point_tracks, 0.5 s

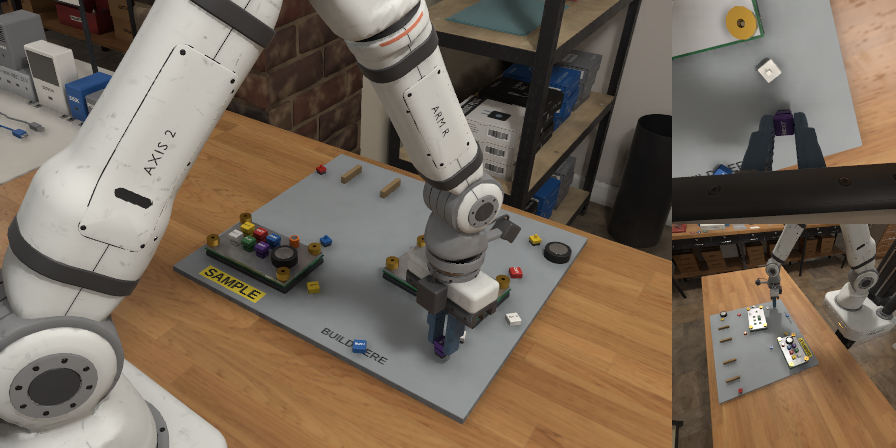R 142 151 854, 0 82 57, 63 45 -64, 18. Base. Camera 1508, 0 -82 -57
0: (452.2, 266.4, 0.786)
1: (432.4, 329.8, 0.866)
2: (453.2, 345.7, 0.842)
base: (0.000, 0.000, 0.000)

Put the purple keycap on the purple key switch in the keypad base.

0: (457.3, 200.4, 0.813)
1: (447.2, 267.7, 0.894)
2: (448.6, 280.6, 0.871)
